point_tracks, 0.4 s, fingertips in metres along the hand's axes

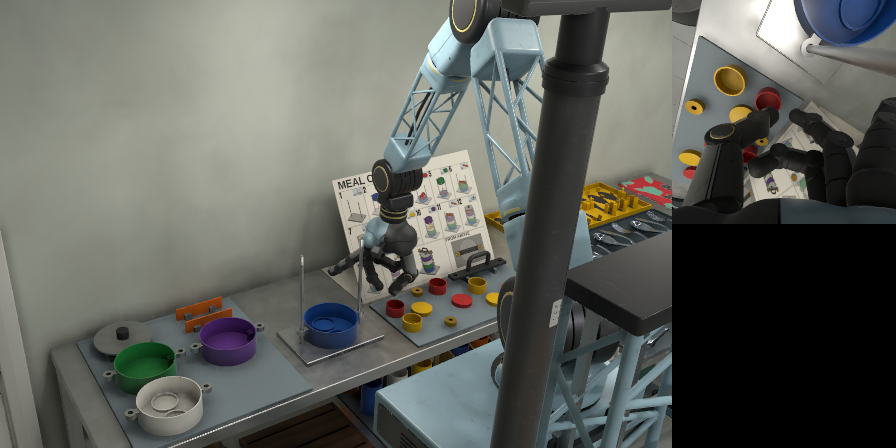R 115 137 1718, -5 86 50, -89 -27 37, 13, tips 0 -19 176, 30 123 159, 0 17 179, -30 -26 119. Base. Camera 972, 2 -89 -45
0: (389.8, 238.2, 1.658)
1: (392.0, 285.3, 1.712)
2: (378.9, 281.0, 1.725)
3 thumb: (0.000, -0.019, 0.176)
4 index: (0.030, 0.123, 0.159)
5 middle: (0.000, 0.017, 0.179)
6 ring: (-0.030, -0.026, 0.119)
base: (0.000, 0.000, 0.000)

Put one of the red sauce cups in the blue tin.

0: (389.9, 248.3, 1.672)
1: (391.7, 294.6, 1.726)
2: (379.2, 290.5, 1.738)
3 thumb: (0.000, -0.018, 0.176)
5 middle: (0.000, 0.016, 0.179)
6 ring: (-0.030, -0.025, 0.120)
